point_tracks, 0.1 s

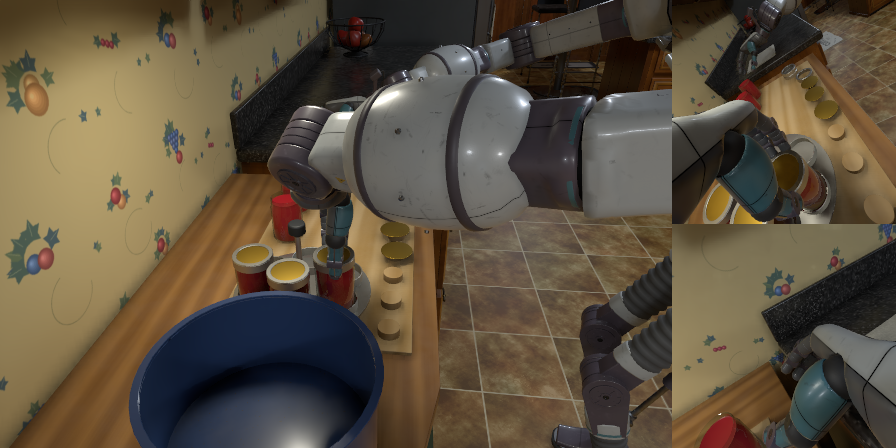R -50 -226 1290, -59 79 -16, -66 -36 66, 78, tips 21 9 153, 30 107 155, 6 107 154. L -2 46 779, 2 86 52, 0 52 -86, 59, tips 22 -18 153, 34 -97 155, 9 -98 155. Base. Camera 551, -4 -87 -50
0: (342.6, 105.0, 1.309)
1: (328.0, 143.2, 1.257)
2: (305.0, 134.4, 1.322)
3: (0.021, 0.009, 0.153)
4: (0.030, 0.107, 0.155)
5: (0.006, 0.107, 0.154)
10: (331.6, 184.7, 0.717)
11: (333.6, 265.8, 0.745)
12: (333.6, 238.1, 0.812)
13: (0.022, -0.018, 0.153)
14: (0.034, -0.097, 0.155)
15: (0.009, -0.098, 0.155)
base: (0.000, 0.000, 0.000)

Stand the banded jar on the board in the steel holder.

0: (342.7, 104.8, 1.309)
1: (328.1, 143.0, 1.257)
2: (305.1, 134.2, 1.322)
3: (0.022, 0.009, 0.153)
10: (332.3, 188.3, 0.720)
11: (334.2, 266.0, 0.755)
12: (334.1, 243.5, 0.809)
13: (0.025, -0.049, 0.147)
14: (0.032, -0.081, 0.153)
15: (0.009, -0.082, 0.151)
